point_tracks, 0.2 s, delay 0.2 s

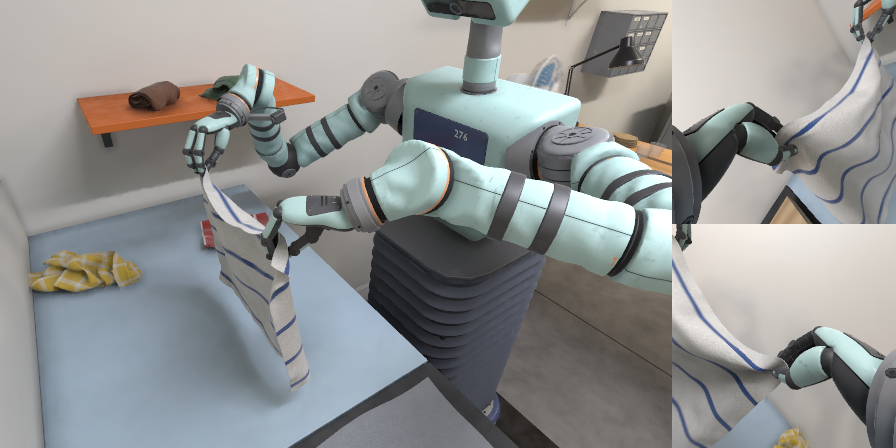R -236 -98 718, -21 97 8, -52 -4 -86, 0, tips 13 37 102, 19 46 105, 4 45 104. L -70 36 516, -45 70 55, 89 32 31, 0, tips 13 -34 104, 18 -45 104, 3 -41 105. Base. Camera 1414, 3 -84 -53
0: (215.0, 100.8, 0.708)
1: (207.1, 169.0, 0.727)
2: (198.2, 167.2, 0.710)
3: (0.013, 0.037, 0.102)
4: (0.019, 0.046, 0.105)
5: (0.004, 0.045, 0.104)
10: (319.8, 179.8, 0.449)
11: (287.3, 253.5, 0.519)
12: (272.6, 248.9, 0.512)
13: (0.013, -0.034, 0.104)
14: (0.018, -0.045, 0.104)
15: (0.003, -0.041, 0.105)
base: (0.000, 0.000, 0.000)

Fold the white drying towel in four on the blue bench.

0: (189.1, 104.4, 0.684)
1: (181.7, 174.4, 0.707)
2: (171.6, 173.0, 0.690)
3: (0.014, 0.042, 0.101)
4: (0.017, 0.040, 0.102)
10: (284.6, 186.4, 0.433)
11: (255.8, 265.7, 0.497)
12: (239.9, 262.3, 0.489)
13: (0.014, -0.043, 0.100)
14: (0.017, -0.039, 0.102)
15: (0.003, -0.038, 0.103)
